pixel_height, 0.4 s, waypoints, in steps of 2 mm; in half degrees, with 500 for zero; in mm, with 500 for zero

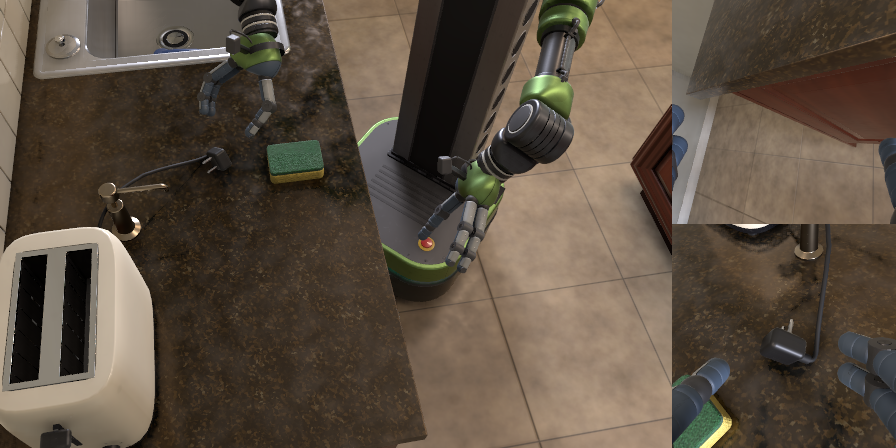R -156 831 714, -41 62 -67, -85 2 53, 74, tips 0 -46 146, 12 44 147, -12 44 147. L 199 884 499, -49 57 -66, -19 67 72, 126, tips 0 75 145, 12 -74 147, -12 -74 147. Camera 1828, 3 85 52, 100 -3 0

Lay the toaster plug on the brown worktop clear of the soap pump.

R231119496498496504500t500500499i500500500m500500500 L440245471500500500500
